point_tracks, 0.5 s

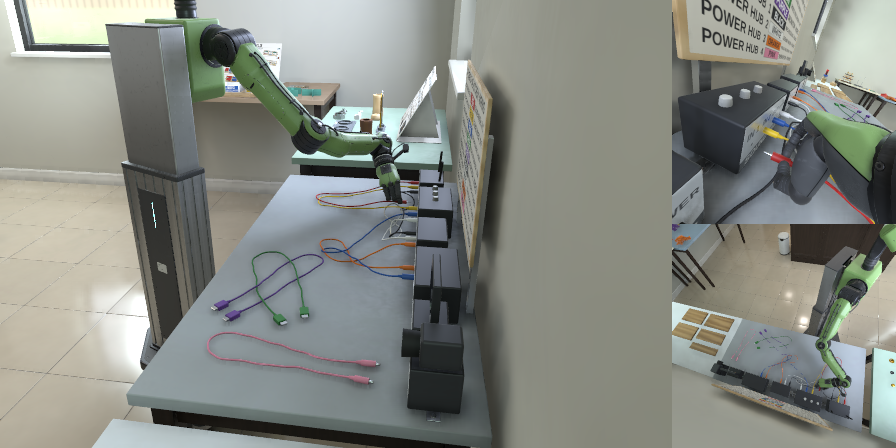R 205 -61 1682, 30 94 18, -10 22 -97, 0, tips 18 36 106, 19 56 108, 7 45 62, -10 44 55. Base. Camera 663, 0 -91 -41
0: (389.0, 167.8, 1.660)
1: (399.4, 203.2, 1.692)
2: (399.5, 204.4, 1.672)
3: (0.018, 0.036, 0.106)
4: (0.019, 0.056, 0.108)
5: (0.007, 0.045, 0.062)
6: (-0.010, 0.044, 0.055)
base: (0.000, 0.000, 0.000)

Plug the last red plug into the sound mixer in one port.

0: (392.8, 167.8, 1.657)
1: (402.7, 203.4, 1.689)
2: (402.8, 204.6, 1.670)
3: (0.020, 0.044, 0.103)
4: (0.021, 0.047, 0.102)
6: (-0.010, 0.043, 0.056)
